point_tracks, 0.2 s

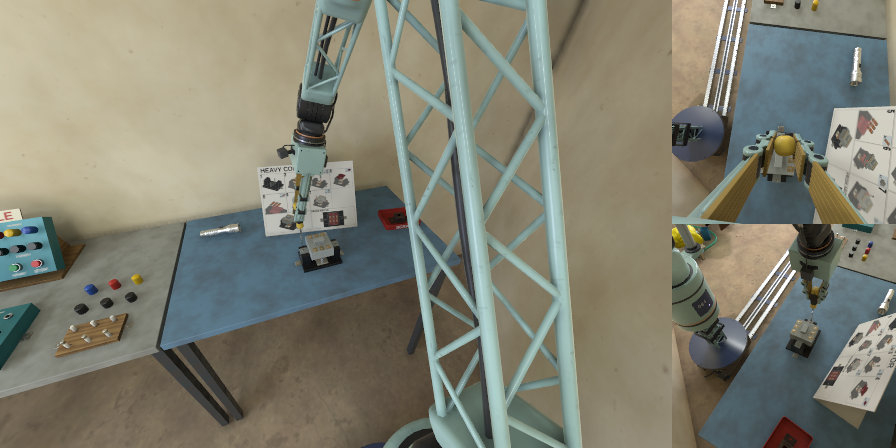R -126 -44 836, -20 80 56, -28 -60 75, 31. Base. Head -20 38. Camera 725, 0 -79 -61
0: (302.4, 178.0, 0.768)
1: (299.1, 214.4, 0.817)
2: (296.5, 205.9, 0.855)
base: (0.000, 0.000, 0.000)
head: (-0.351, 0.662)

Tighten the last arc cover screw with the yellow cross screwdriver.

0: (301.2, 176.8, 0.775)
1: (299.0, 211.6, 0.829)
2: (296.0, 208.8, 0.842)
